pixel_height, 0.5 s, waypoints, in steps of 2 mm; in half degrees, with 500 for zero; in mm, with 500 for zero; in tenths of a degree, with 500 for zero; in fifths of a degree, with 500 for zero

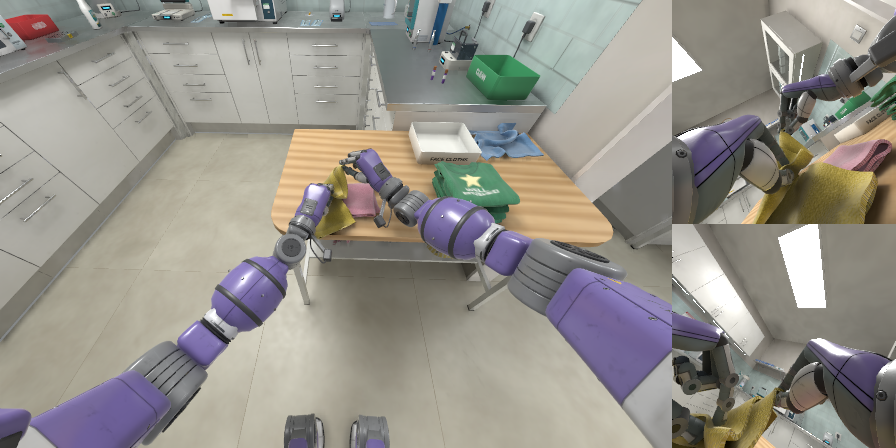R 23 387 516, -64 39 66, -28 -92 28, 0, tips 15 38 125, 16 53 126, 6 45 63, -10 43 56. L -15 451 462, 29 54 79, -19 84 -51, 0, tips 16 -38 123, 16 -57 124, 7 -45 63, -10 -43 56. Base. Head 0 52. Camera 1310, 0 78 62, 100 0 0

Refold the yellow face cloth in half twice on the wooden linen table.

R351188449502538502500t500513495i502486495m500499501r500499500 L325210431500535500500t500494498i501506498m500500501r500500500 B500500500
